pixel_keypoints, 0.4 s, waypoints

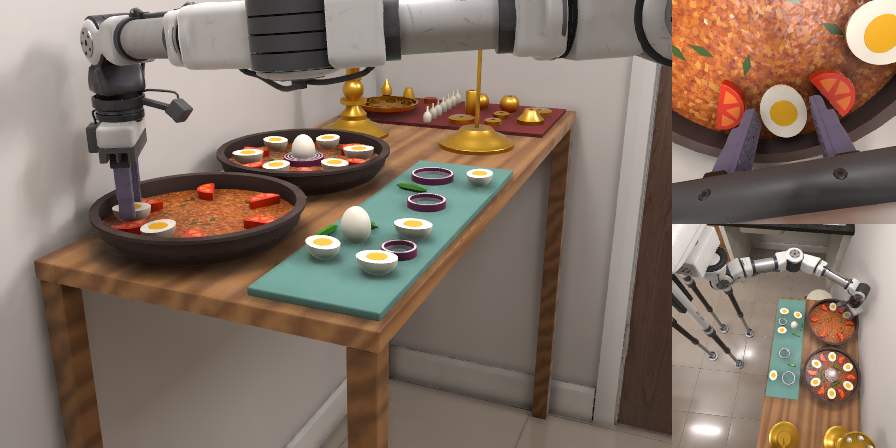R -287 -29 1122, 2 94 35, 9 34 -93, 48. Base. Camera 411, -2 -94 -35

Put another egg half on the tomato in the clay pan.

R294313490 B500501500
